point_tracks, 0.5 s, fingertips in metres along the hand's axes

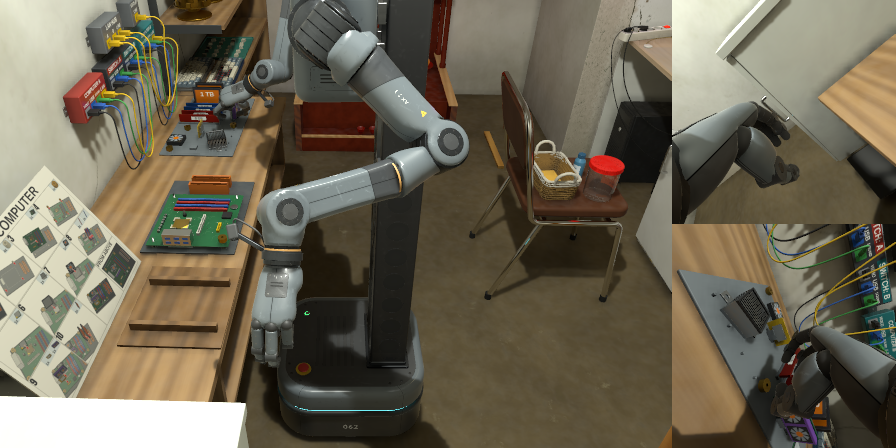R -342 -353 1841, -22 44 87, -96 4 -26, 18, tips 17 23 108, 26 70 109, 6 44 75, -13 40 66. L -106 197 934, 1 80 60, 9 -60 80, 40, tips 16 -18 124, 26 -75 124, 6 -75 124, -13 -40 67. Base. Camera 872, 0 -80 -60
0: (232.1, 90.8, 1.736)
1: (235.8, 114.6, 1.846)
2: (224.1, 114.5, 1.836)
3 thumb: (0.017, 0.023, 0.108)
4 index: (0.026, 0.070, 0.109)
5 middle: (0.006, 0.044, 0.075)
6 ring: (-0.013, 0.040, 0.066)
10: (264.6, 289.2, 0.862)
11: (273.9, 328.9, 0.958)
12: (267.5, 356.5, 0.910)
13 thumb: (0.016, -0.018, 0.124)
14 index: (0.026, -0.075, 0.124)
15 middle: (0.006, -0.075, 0.124)
16 ring: (-0.013, -0.040, 0.067)
base: (0.000, 0.000, 0.000)

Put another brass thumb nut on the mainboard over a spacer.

0: (232.7, 88.3, 1.754)
1: (236.0, 111.8, 1.863)
2: (224.5, 111.7, 1.853)
3 thumb: (0.017, 0.022, 0.108)
4 index: (0.025, 0.070, 0.109)
10: (264.6, 289.2, 0.862)
11: (273.9, 328.8, 0.958)
12: (267.5, 356.5, 0.910)
13 thumb: (0.016, -0.019, 0.124)
16 ring: (-0.013, -0.040, 0.066)
